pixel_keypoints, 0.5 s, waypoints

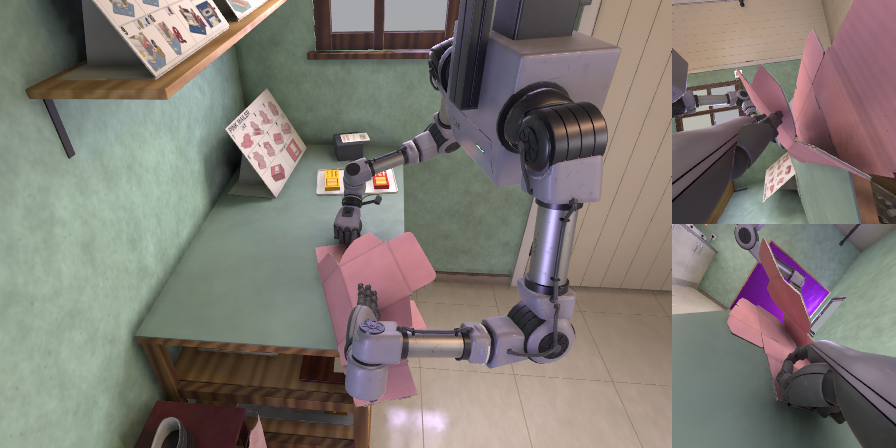R 49 83 1375, -3 97 25, -20 24 -95, 0, tips 33 78 95, 26 110 121, 5 40 64, -11 38 58, -27 36 54. L 13 231 997, -60 4 80, -66 54 -52, 26, tips 51 -105 74, 30 -138 102, 5 -154 102, -20 -145 98, -44 -122 86. Base. Camera 1653, -4 -81 -58

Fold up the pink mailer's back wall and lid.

R517488503516540507515543507t500499500i497471506m500500501r500500500l500500500 L499660456451658443465629447t504501500i501495495r500501500l500500500 B500500500
